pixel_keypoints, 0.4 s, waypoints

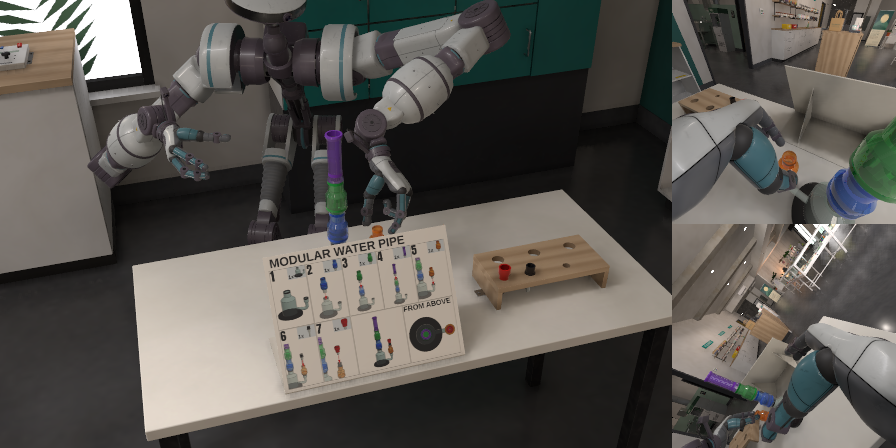R -315 -181 1977, 96 21 -19, -29 64 -72, 119, tips 21 -14 152, 30 130 154, 6 130 155. L 112 -1 1923, -29 95 8, -84 -29 46, 31, tips 22 -22 153, 22 -93 155, 9 -54 92. Base. Camera 1979, -4 -84 -54

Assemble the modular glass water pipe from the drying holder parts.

R335380500388371500367417500t500500500i500500500m500500500 L586416494564481493582489494t500500500i500500500m500500500 B500500500
